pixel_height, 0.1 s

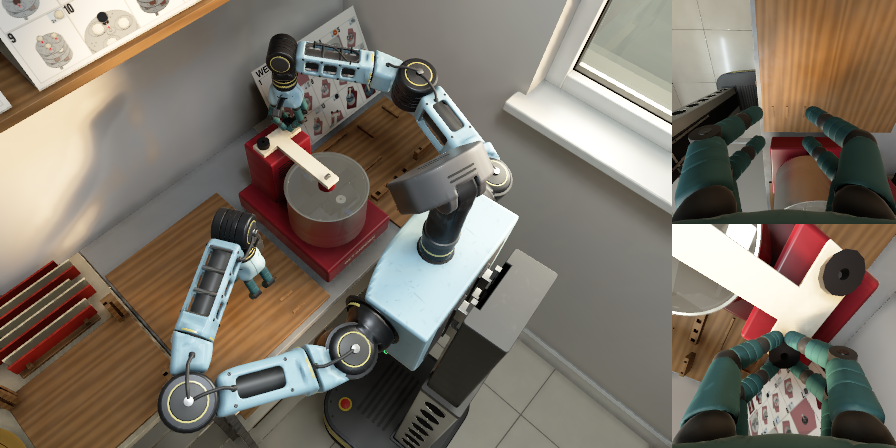R -114 1031 940, 0 100 0, -98 0 20, 0, tips 19 -8 129, 19 8 129, -19 14 131, -19 -13 131. L -179 1042 493, 0 100 0, -72 0 70, 43, tips 19 30 131, 19 -29 131, -19 -29 131, -19 29 131. Base. Camera 1311, 1 85 52, 100 -1 0

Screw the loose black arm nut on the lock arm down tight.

R288120280500576500501t499498501i500500501m500495499r500503499 L249279269500500500499t500501500i500500500m500500500r500500500 B500500500
